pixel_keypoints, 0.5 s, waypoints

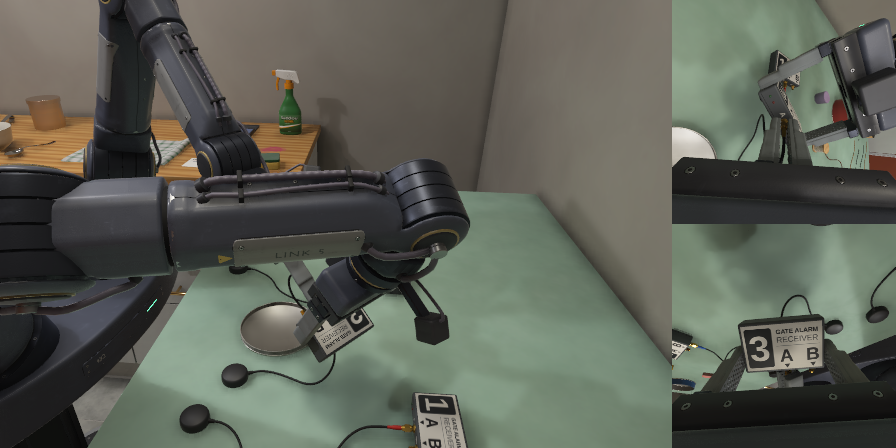R -4 116 561, -36 58 73, -73 31 -61, 84. L -28 91 571, 54 81 -24, -1 -28 -96, 8. Camera 467, 1 -89 -46

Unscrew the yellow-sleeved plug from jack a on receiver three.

R536564499521615492467662506 L430491502482597520472609485
